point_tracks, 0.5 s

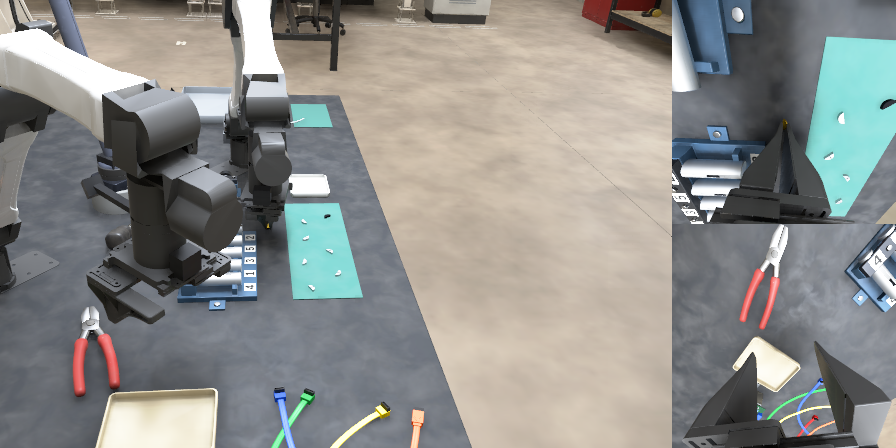R -240 90 773, -11 82 56, 56 -41 72, 75. L -124 -2 1171, -5 87 49, 100 7 -1, 5. Camera 588, 5 -87 -49
0: (130.0, 214.6, 0.706)
1: (105.2, 317.2, 0.739)
2: (166.3, 278.2, 0.807)
10: (268.0, 162.2, 1.112)
11: (274.6, 222.4, 1.171)
12: (261.0, 221.5, 1.172)

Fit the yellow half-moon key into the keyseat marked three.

0: (134.7, 206.7, 0.715)
1: (133.8, 297.4, 0.767)
2: (153.0, 281.4, 0.795)
10: (268.8, 151.5, 1.097)
11: (272.8, 213.0, 1.156)
12: (261.8, 212.1, 1.156)
